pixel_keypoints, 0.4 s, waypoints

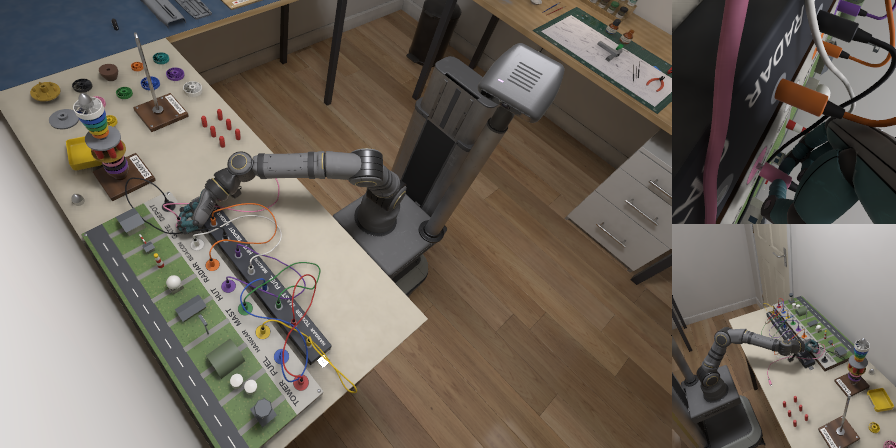R -402 -7 1061, -94 23 25, 6 83 -55, 1, tips 14 28 90, 15 47 91, 5 36 56. Base. Camera 987, 13 -53 -84

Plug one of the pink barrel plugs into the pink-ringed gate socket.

R383478503343492501342498505t504525483i506477481m500501499 B500500500
